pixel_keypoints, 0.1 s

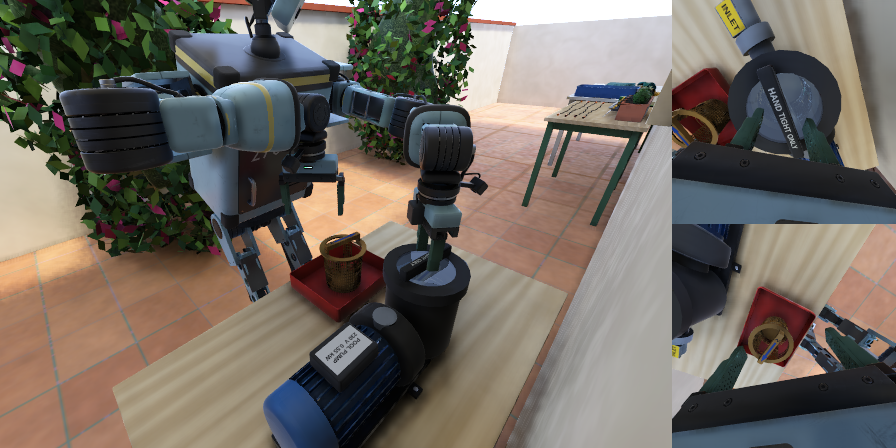R -50 -35 680, 4 86 50, -99 -3 11, 110. L 178 59 584, 2 86 50, 7 50 -86, 55. Base. Camera 592, -3 -86 -50

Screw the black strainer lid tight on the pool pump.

R473399500 L598472516595560548583546482 B500500500
